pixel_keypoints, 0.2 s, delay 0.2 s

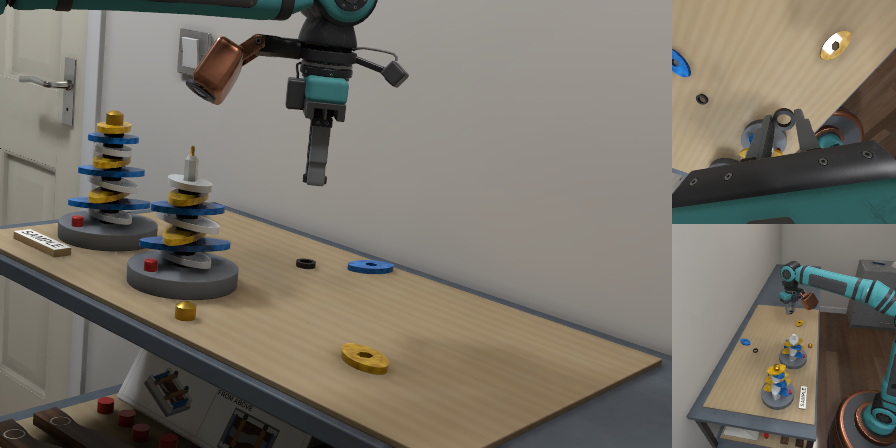R -26 -63 1200, -11 97 23, 8 24 -97, 29. Base. Camera 417, 11 -97 -23

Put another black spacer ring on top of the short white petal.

R429186522418326517421333527
